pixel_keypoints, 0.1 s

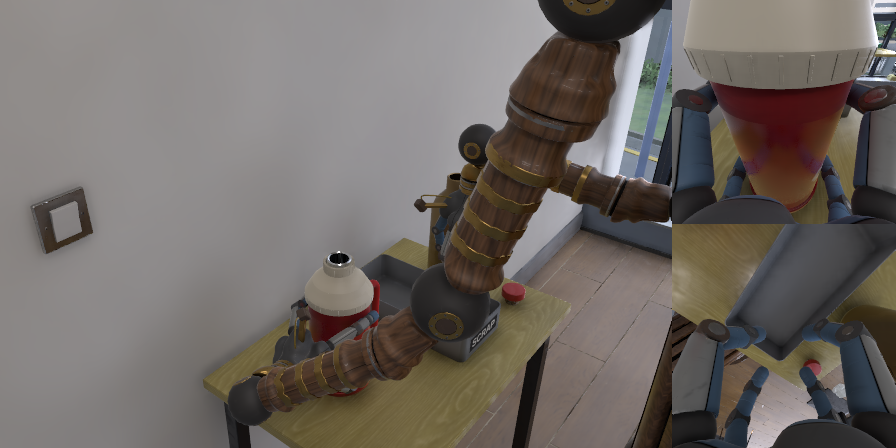R 287 85 1451, 0 87 50, 71 -35 61, 77, tips 0 -48 178, 48 -1 179, 0 49 179, -48 0 179. L 7 227 1340, 53 -26 81, 66 -47 -59, 165, tips 0 93 180, 90 -6 180, 6 -91 180, -88 6 180. Base. Camera 981, -1 -87 -50

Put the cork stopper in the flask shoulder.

R647493525629572528654550521t500500500i500500500m500500500r500500500 L469702500531640503476686497t504467501i448532492m467553493r549467492 B500500500
